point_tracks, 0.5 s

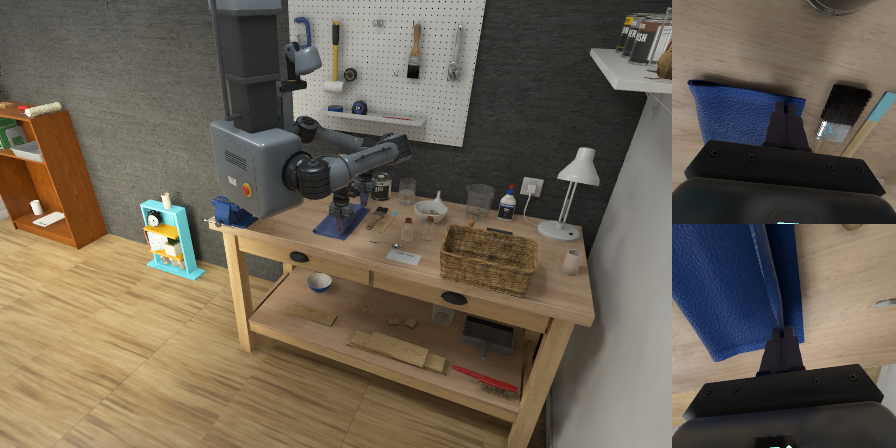R 22 22 1768, 0 87 50, 91 21 -36, 4. L 136 -102 1985, -1 87 49, 91 21 -36, 4. Base. Camera 1812, 0 -87 -50
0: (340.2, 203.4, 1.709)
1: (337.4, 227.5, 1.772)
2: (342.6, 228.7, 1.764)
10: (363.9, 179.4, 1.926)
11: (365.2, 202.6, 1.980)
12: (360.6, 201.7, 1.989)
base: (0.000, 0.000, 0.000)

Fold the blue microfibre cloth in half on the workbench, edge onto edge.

0: (341.8, 206.3, 1.711)
1: (337.6, 229.9, 1.778)
2: (345.6, 231.8, 1.764)
10: (365.6, 182.0, 1.928)
11: (368.2, 205.3, 1.981)
12: (360.9, 203.8, 1.995)
